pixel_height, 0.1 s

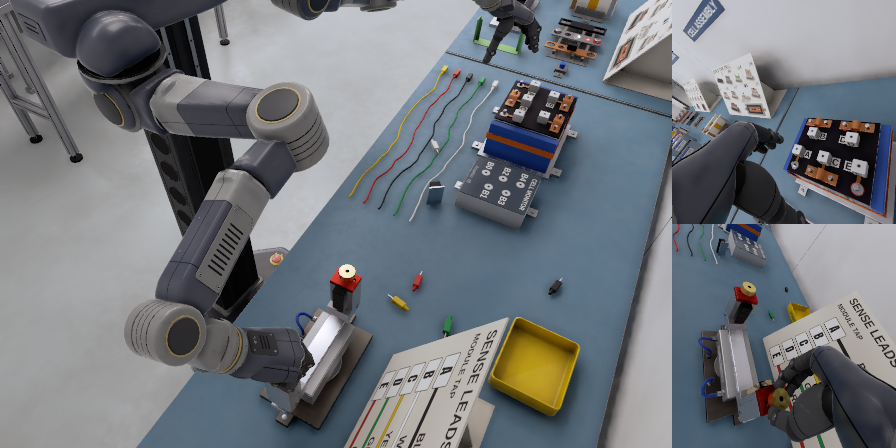R -89 730 333, -1 100 -1, 95 1 30, 19, tips 17 29 124, 23 64 125, 5 63 125, -10 43 56, -22 42 51. L 392 671 1071, 7 100 -4, -95 6 -30, 96, tips 15 12 123, 21 -106 124, 4 -106 125, -13 -107 122, -28 -104 102. Base. Camera 902, 0 76 64, 100 1 0

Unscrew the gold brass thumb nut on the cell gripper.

R278372171501449500485t499522492i499489497m500491496r501499500l500500500 L510051231500500500500 B500500500
